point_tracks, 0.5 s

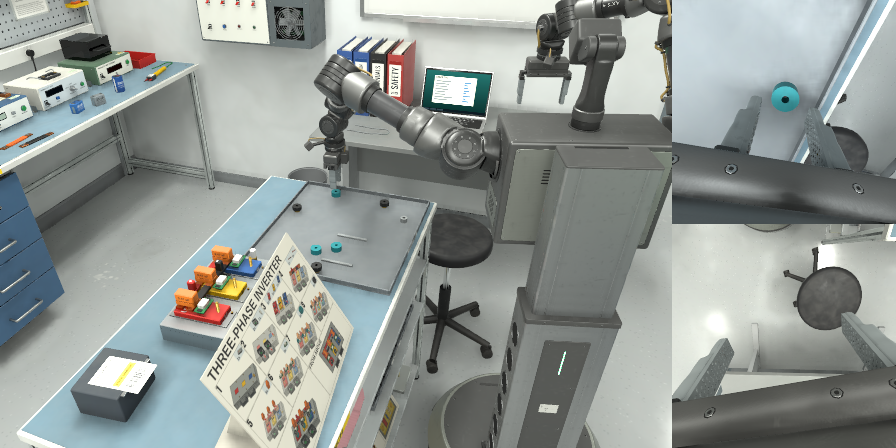R 606 -370 1579, 3 83 55, -99 -3 10, 110. L -1 -143 1791, 3 84 55, 27 -53 80, 45. Base. Camera 928, -3 -83 -55
0: (547.2, 57.6, 1.512)
1: (562.2, 98.5, 1.572)
2: (516.9, 98.1, 1.585)
10: (333.6, 148.0, 1.726)
11: (337.1, 176.1, 1.817)
12: (332.0, 185.2, 1.765)
base: (0.000, 0.000, 0.000)

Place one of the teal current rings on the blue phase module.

0: (547.2, 57.6, 1.513)
1: (562.2, 98.5, 1.572)
2: (516.9, 98.1, 1.586)
10: (333.8, 157.1, 1.744)
11: (335.7, 187.3, 1.820)
12: (333.7, 190.8, 1.800)
